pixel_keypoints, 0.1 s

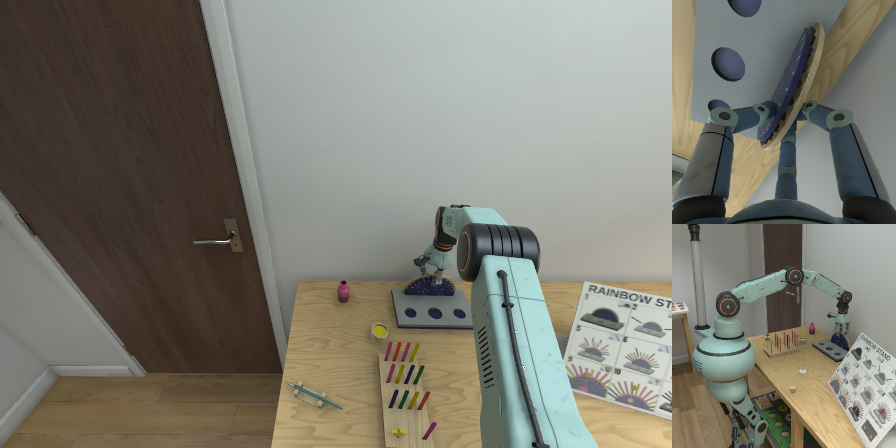R 336 191 929, 0 81 58, 9 -58 81, 9, tips 0 -17 146, 11 7 143, -1 7 145. Base. Head -15 35. Camera 787, 0 -82 -57

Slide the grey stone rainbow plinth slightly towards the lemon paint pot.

R602542499596583504594577495t500501499i502499500m498499500 B500500500
